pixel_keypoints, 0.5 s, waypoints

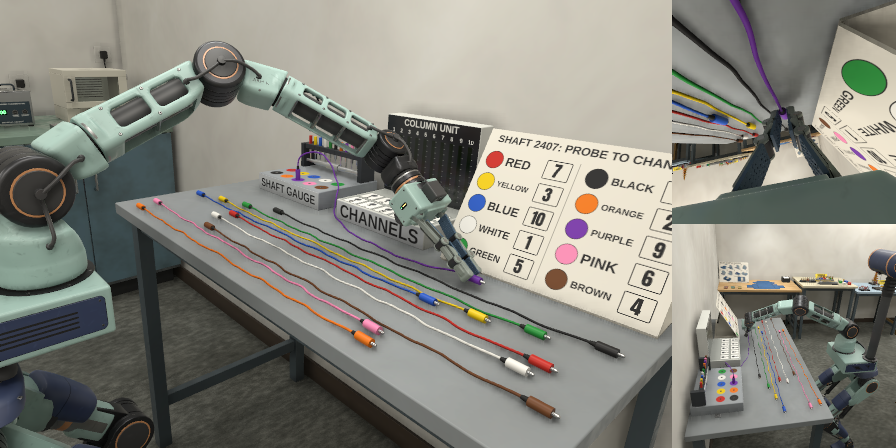R 237 79 916, 49 80 -34, 75 -19 64, 12. Base. Camera 402, 3 -94 -33

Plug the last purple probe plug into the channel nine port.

R585354457603449502612444485 B500500500
